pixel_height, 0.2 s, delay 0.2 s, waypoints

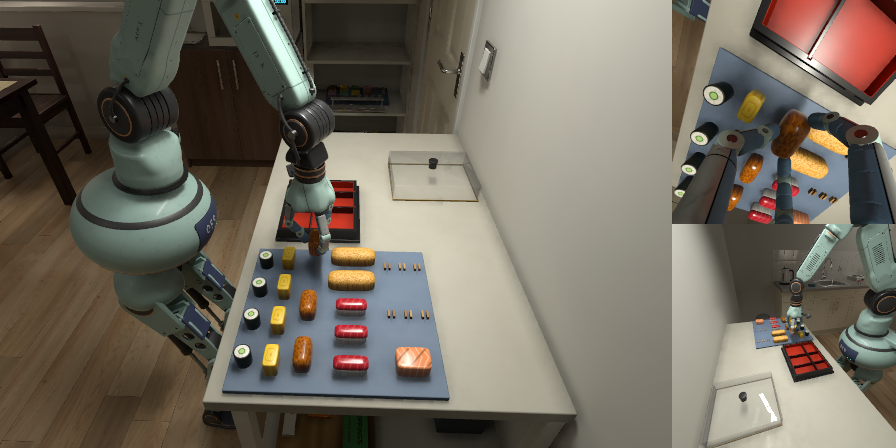R -50 559 668, 0 100 0, 100 0 -4, 46, tips 0 -14 147, 34 20 147, -35 20 147. Base. Camera 641, 0 62 79, 100 0 0

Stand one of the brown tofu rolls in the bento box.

R324214082500500500486t500503499i495498499m503498500 B500500500
